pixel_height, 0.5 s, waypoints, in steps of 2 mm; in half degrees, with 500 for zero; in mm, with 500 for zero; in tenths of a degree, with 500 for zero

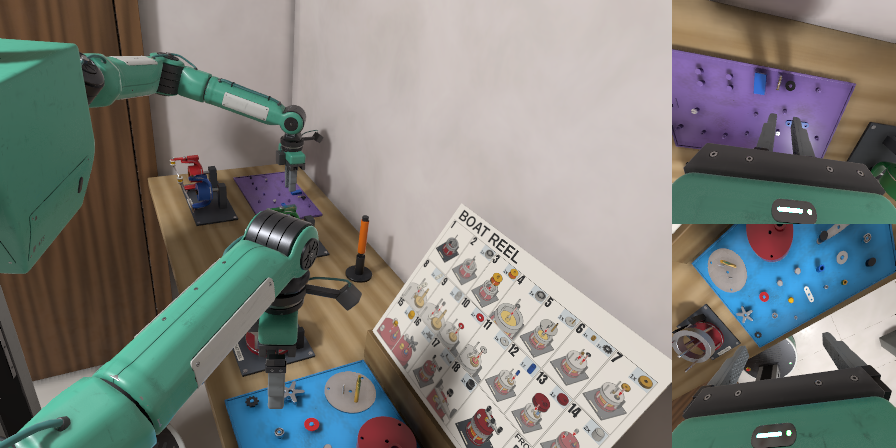R -42 537 507, 0 100 0, 6 0 -100, 110. L -89 674 1370, -1 100 -1, 42 -1 -91, 22. Base. Camera 1536, 4 50 86, 100 -8 0

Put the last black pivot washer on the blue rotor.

R277365499500500500500 L303189420501500499500 B500500500
